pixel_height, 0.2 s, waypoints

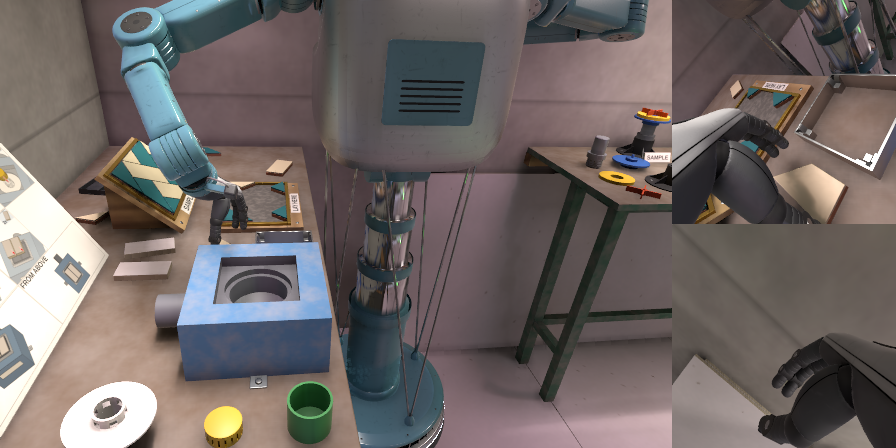R 414 278 1396, 0 100 0, -13 0 99, 32, tips 15 23 124, 24 70 125, 7 70 126. L -188 430 750, 0 100 0, -25 0 -97, 83, tips 15 3 124, 24 -96 126, 6 -96 125. Base. Camera 490, 2 47 88, 100 -5 0

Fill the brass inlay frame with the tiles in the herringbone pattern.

R465096212t500500500i500500500m500500500 L227241041500500500499t500500500m500500500 B500500500
